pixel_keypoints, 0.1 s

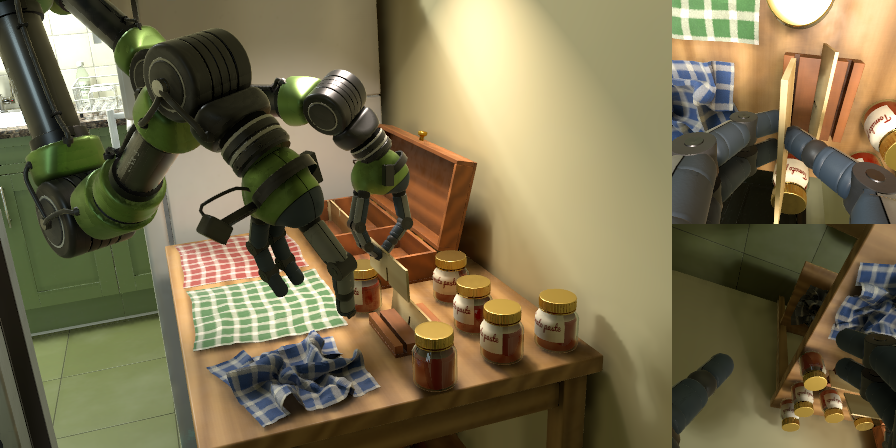R -22 65 669, 26 84 47, -66 -20 72, 72, tips 0 -45 145, 12 44 147, -12 44 147. L 69 38 1038, 1 99 17, 96 -6 27, 0, tips 0 7 144, 12 -8 146, -12 -8 146. Base. Camera 522, -7 -94 -33

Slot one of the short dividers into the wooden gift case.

R442440500506613502450578498t500500500i500501500m500501500 L542418505548531505536532505t500475484i500521490m500523487 B500500500
